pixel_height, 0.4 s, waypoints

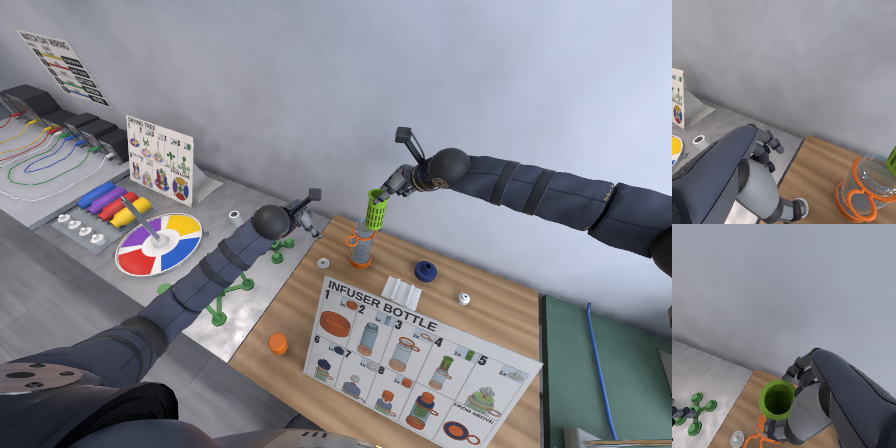R 119 445 497, -59 80 9, 37 17 91, 36, tips 15 10 125, 15 79 126, 6 44 69, -10 41 61, -21 40 55. L -63 538 470, 47 87 18, 35 0 -94, 46, tips 15 -5 124, 15 -88 125, 6 -43 74, -9 -40 66, -21 -39 60. Base. Camera 752, 0 75 66, 100 0 0

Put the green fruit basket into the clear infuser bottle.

R368193312508500471485t500504500i500496500m500500500r500500500l501499501 L313223214500500500499t500500500i500500500m500500499r500500500l500499500 B500500500
